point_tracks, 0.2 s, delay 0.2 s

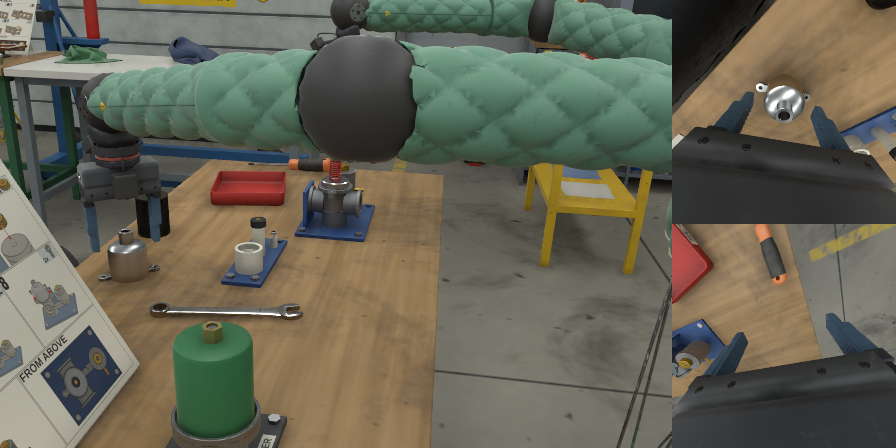R 27 -268 1543, -2 93 36, 30 -34 89, 110. L -325 22 1044, -2 93 36, 87 -16 47, 81. Camera 467, 2 -93 -36
0: (348.3, 51.8, 1.499)
1: (338.5, 111.0, 1.485)
2: (354.5, 100.5, 1.601)
10: (117.2, 162.0, 1.001)
11: (156.9, 231.5, 1.068)
12: (91.0, 242.6, 1.021)

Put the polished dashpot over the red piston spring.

0: (348.4, 51.8, 1.499)
1: (338.6, 111.0, 1.484)
2: (354.6, 100.5, 1.600)
10: (119.1, 175.0, 1.008)
11: (158.4, 243.3, 1.075)
12: (92.9, 254.8, 1.028)
